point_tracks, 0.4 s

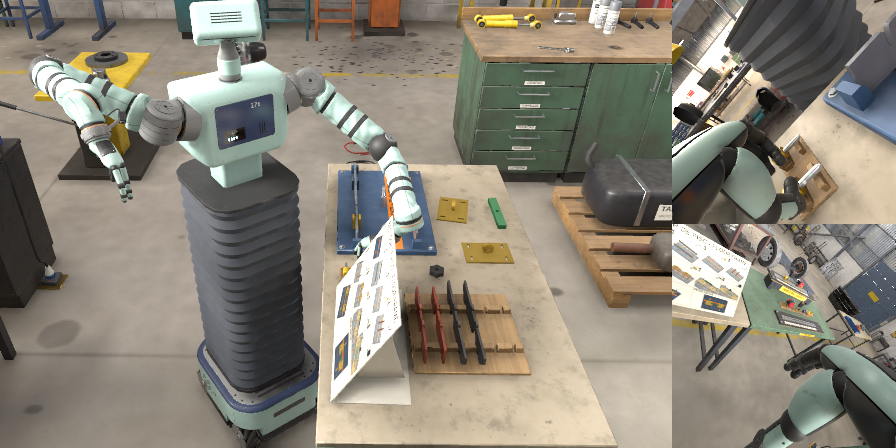R -503 -86 1384, 0 82 57, 58 47 -67, 81, tips 13 -10 103, 18 89 104, 3 90 105. L 95 113 1797, -9 82 57, 100 8 4, 8, tips 15 -25 91, 15 -54 91, 5 -37 63. Base. Camera 1151, 0 -82 -57
0: (108.4, 139.6, 1.316)
1: (112.2, 177.2, 1.418)
2: (126.8, 195.5, 1.350)
3: (0.013, -0.010, 0.103)
4: (0.018, 0.089, 0.104)
5: (0.003, 0.090, 0.105)
10: (371.3, 227.9, 1.729)
11: (370.9, 260.6, 1.798)
12: (361.8, 259.9, 1.797)
13: (0.015, -0.025, 0.091)
14: (0.015, -0.054, 0.091)
15: (0.005, -0.037, 0.063)
base: (0.000, 0.000, 0.000)

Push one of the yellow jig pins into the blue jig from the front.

10: (369.3, 236.7, 1.746)
11: (369.0, 268.8, 1.814)
12: (359.9, 268.1, 1.813)
13: (0.014, -0.026, 0.090)
